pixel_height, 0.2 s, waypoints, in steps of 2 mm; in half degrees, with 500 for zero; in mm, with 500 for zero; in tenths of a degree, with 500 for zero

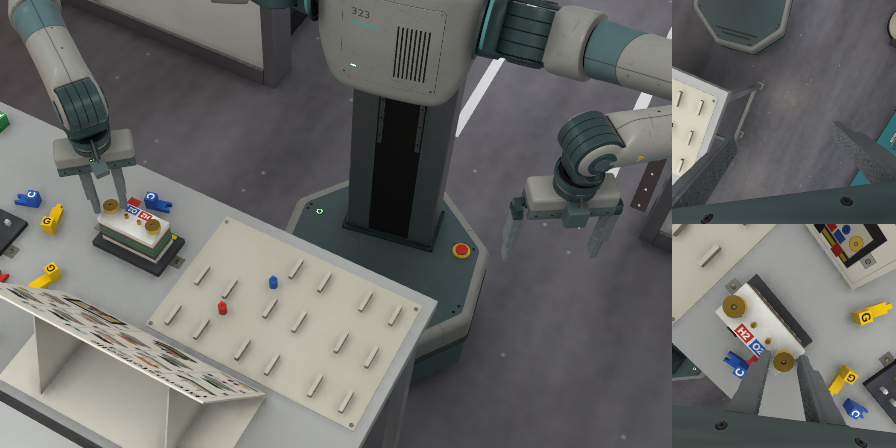R -383 1328 990, 0 100 0, -97 0 -23, 37. L 365 1188 803, 0 100 0, 100 0 8, 128. Base. Camera 2279, 2 81 58, 100 -2 0

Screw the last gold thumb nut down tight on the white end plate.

R109202476500424500500 L549249546500500500500 B500500500
